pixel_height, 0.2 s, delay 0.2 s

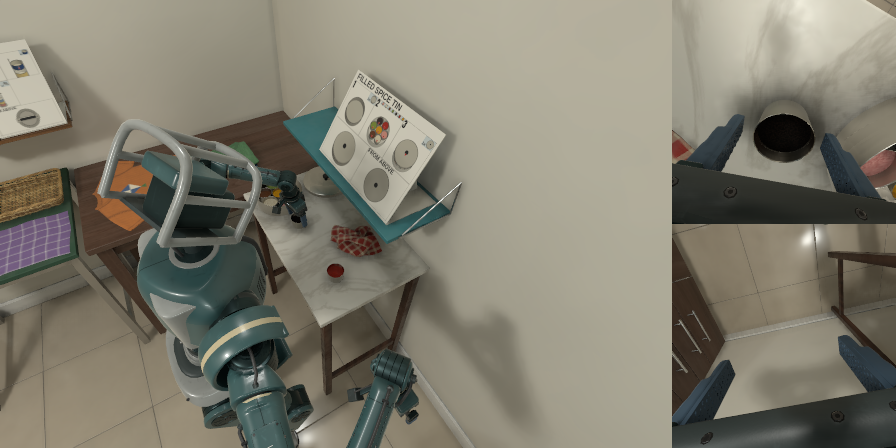R 143 880 265, 14 99 9, -51 0 86, 110. L -144 1040 977, 10 99 9, -66 0 76, 82. Base. Camera 1084, 1 74 67, 100 -1 0

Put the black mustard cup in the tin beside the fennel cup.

R393393204 L297217041 B500500500
